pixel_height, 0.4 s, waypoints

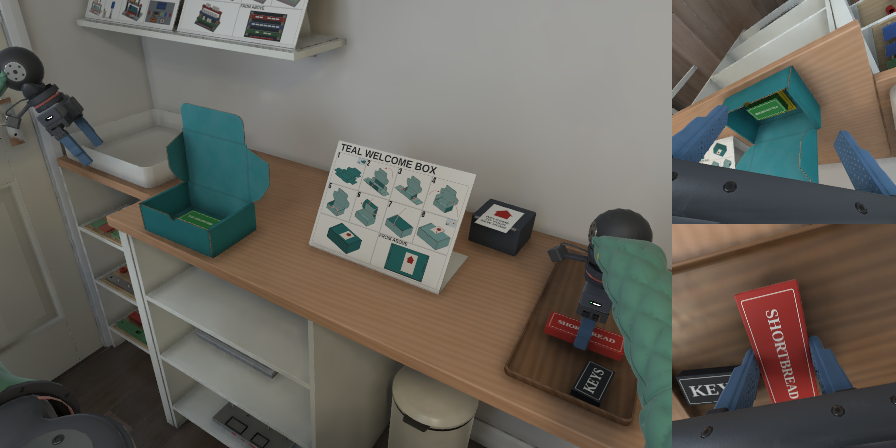R 455 625 673, 0 100 1, 56 -1 83, 49. L -557 434 1060, 46 89 8, -21 2 98, 110. Base. Camera 661, 0 51 86, 100 -1 0

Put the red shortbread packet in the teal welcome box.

R590309088499500500490 L090149227500500500500 B500500500
